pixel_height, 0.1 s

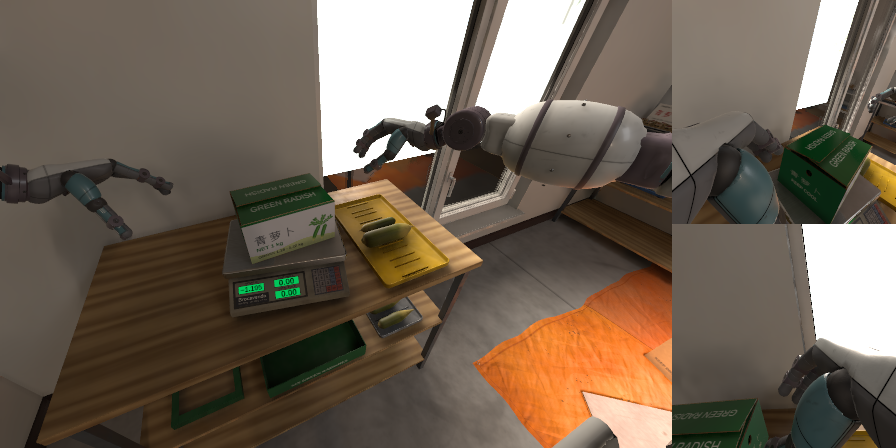R 79 310 659, -72 69 -2, -23 -21 95, 55, tips 21 21 153, 30 96 155, 6 96 154. L -406 325 456, 69 72 1, -10 11 -99, 119, tips 21 14 152, 30 -130 153, 6 -131 154. Base. Head -24 39. Camera 652, 0 63 77, 100 0 0

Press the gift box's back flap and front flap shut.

R365157341500500500500t500500500i500499500m500500500 L144206327t500500500i500500500m500500500 B500500500 E501499
